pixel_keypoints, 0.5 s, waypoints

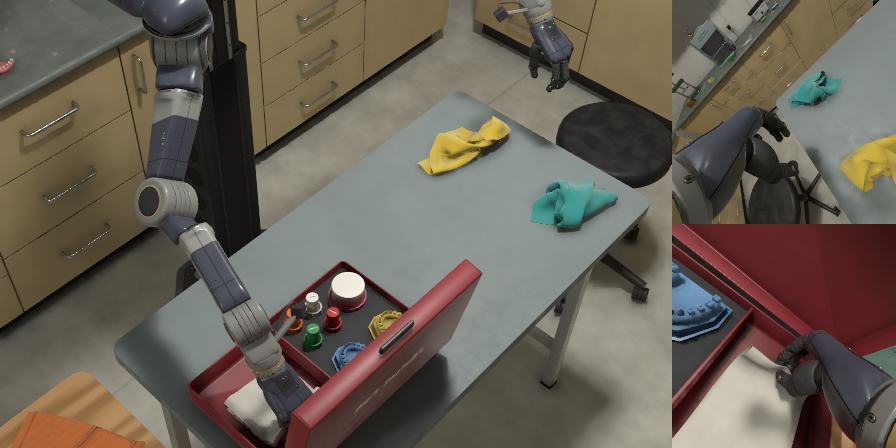R -76 355 1729, -7 62 78, 72 58 -39, 0, tips 16 44 122, 25 57 125, 6 56 125, -10 43 56, -22 42 51. L 479 -334 2148, 0 67 75, -61 -59 53, 39, tips 15 -20 124, 23 -74 125, 6 -74 125, -10 -40 66, -21 -39 60. Base. Camera 2353, 0 -67 -74

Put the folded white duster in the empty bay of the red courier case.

R462738500456780500463790500t501514494i498490496m499491495r500500500l500500500 L714220500695273501715294499t500501500r500500500l501500499 B500500500
